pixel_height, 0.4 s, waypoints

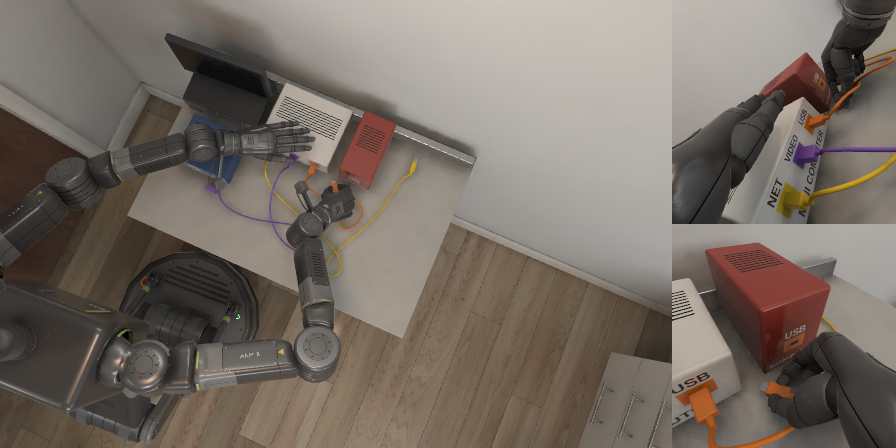R -4 1349 300, -13 85 52, 97 0 24, 3, tips 17 34 124, 16 60 125, 6 45 63, -10 41 57, -22 41 51. L -150 1295 387, 41 91 13, -91 42 -7, 29, tips 55 -104 75, 26 -143 97, 4 -153 102, -18 -145 97, -40 -123 85. Base. Camera 1363, 0 99 15, 100 0 0

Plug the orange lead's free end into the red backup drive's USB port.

R335188025500502500497t500512496i502487496m500500500r500501499l500500500 L279151068500500500501t500500500i500500500m500499500r500500500 B500500500
